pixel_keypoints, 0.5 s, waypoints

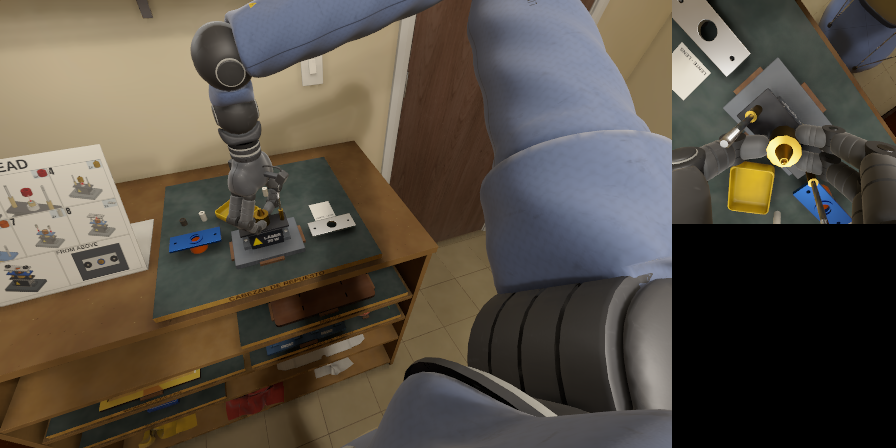R -176 -10 701, 0 71 70, -41 64 -65, 25, tips 0 -26 159, 15 21 160, -15 22 160. Base. Camera 588, 0 -71 -70

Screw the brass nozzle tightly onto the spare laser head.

R416431501432481505421503497t500497500i500503500m500503500 B500500500
